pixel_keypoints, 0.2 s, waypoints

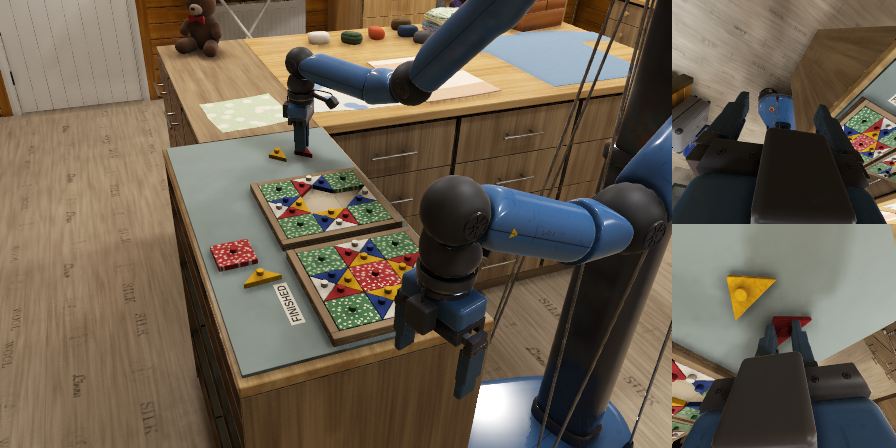R -91 -213 1626, -1 84 54, 19 -53 83, 23. L 124 174 769, -2 84 54, -62 -43 66, 94. Base. Camera 1610, 2 -84 -54

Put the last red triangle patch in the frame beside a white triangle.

R464318501464383506466378495 L606591500 B500500500
